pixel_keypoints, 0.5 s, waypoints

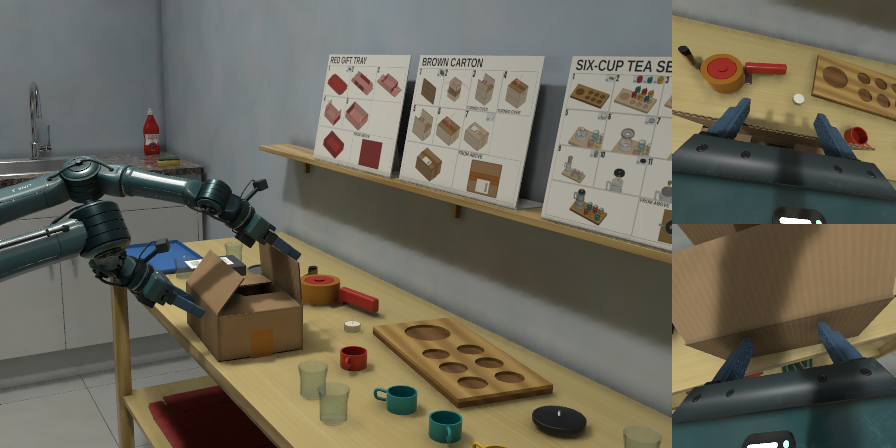R -309 175 1675, 75 49 44, 40 19 -90, 90. L -112 57 1737, 70 54 46, 42 20 -88, 90. Base. Camera 616, 1 -98 -21

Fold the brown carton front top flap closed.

R311581500352610500364631500 L407512501439590494421569498 B500500500
